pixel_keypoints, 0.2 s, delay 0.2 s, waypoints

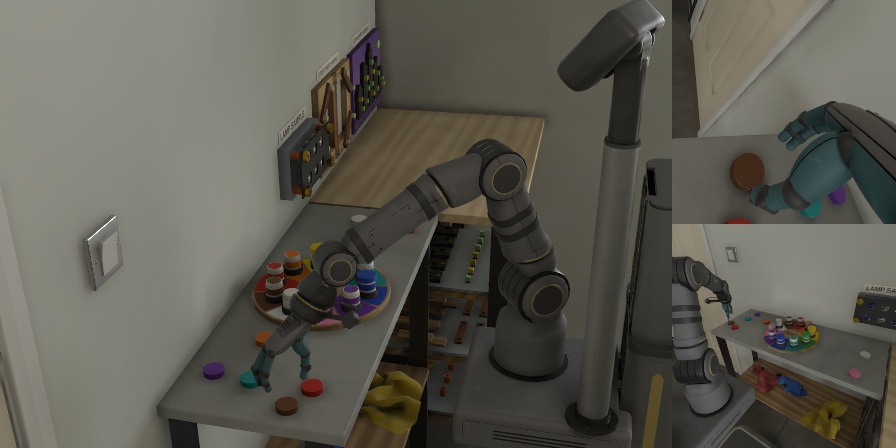R -85 262 1506, 4 90 44, -91 22 -36, 53, tips 13 7 104, 17 73 105, 4 72 105. Base. Camera 952, -4 -90 -44

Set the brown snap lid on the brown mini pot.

R444652501470732502427751501t500499501i500500500m500500500 B501499500
